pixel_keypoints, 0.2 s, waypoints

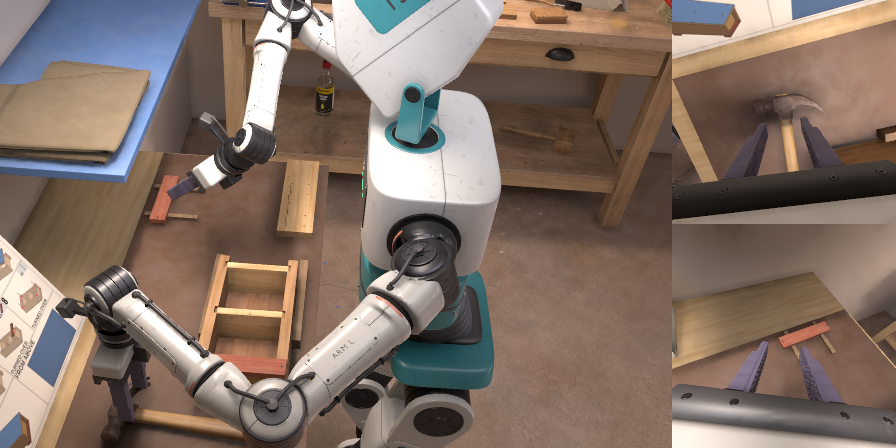R -315 -79 1522, -65 26 72, 54 -51 67, 52. L -340 291 1231, -6 75 66, 13 -65 75, 55. Base. Camera 1974, 6 -75 -66

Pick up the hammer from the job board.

L288698509305737508290792508 B500500500
